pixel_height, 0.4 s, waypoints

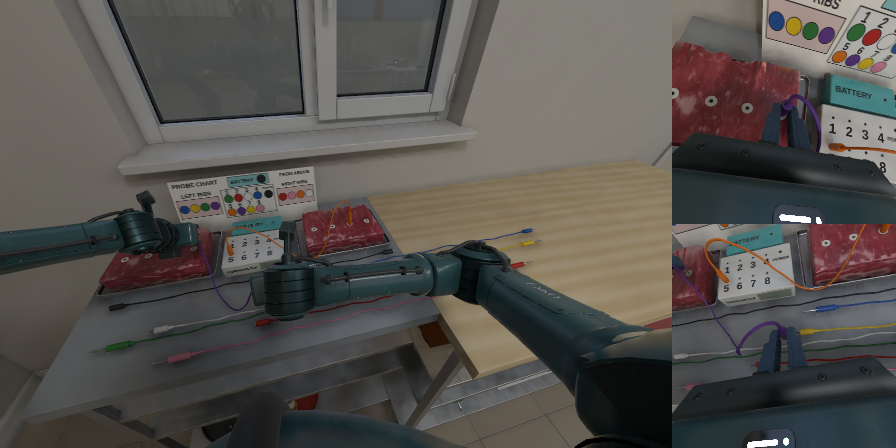R -107 410 329, -23 72 66, 94 0 33, 11. L -379 427 463, -17 71 68, 97 0 24, 11. Base. Head -14 39. Camera 516, 0 63 78, 100 0 0

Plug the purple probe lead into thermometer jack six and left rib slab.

R284277106500500500489 L190246066500500500489 B500500500
